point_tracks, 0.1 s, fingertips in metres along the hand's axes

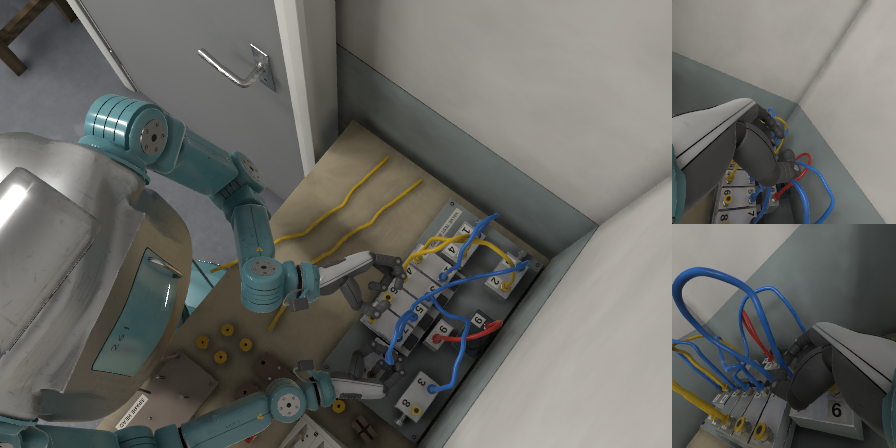R 107 234 1293, 58 -70 42, 81 56 -17, 0, tips 19 36 105, 19 53 107, 7 44 66. L 100 123 1123, 80 58 16, -55 81 -21, 11, tips 17 -28 107, 17 -66 108, 6 -43 74. Base. Camera 1406, -1 -26 -97
0: (355.7, 398.7, 1.243)
1: (387.2, 344.1, 1.295)
2: (395.9, 350.4, 1.292)
3 thumb: (0.019, 0.036, 0.105)
4 index: (0.019, 0.053, 0.107)
5 middle: (0.007, 0.044, 0.066)
10: (337.6, 256.1, 1.104)
11: (391.0, 306.0, 1.120)
12: (401.1, 290.0, 1.126)
13 thumb: (0.017, -0.028, 0.107)
14 index: (0.017, -0.066, 0.108)
15 middle: (0.006, -0.043, 0.074)
base: (0.000, 0.000, 0.000)

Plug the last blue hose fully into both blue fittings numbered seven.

0: (355.4, 399.7, 1.249)
1: (386.5, 345.4, 1.302)
2: (395.2, 351.6, 1.299)
3 thumb: (0.022, 0.064, 0.085)
4 index: (0.025, 0.028, 0.087)
5 middle: (0.007, 0.045, 0.063)
10: (338.1, 256.0, 1.104)
11: (391.4, 306.1, 1.120)
12: (401.6, 289.9, 1.127)
13 thumb: (0.017, -0.027, 0.106)
14 index: (0.017, -0.066, 0.107)
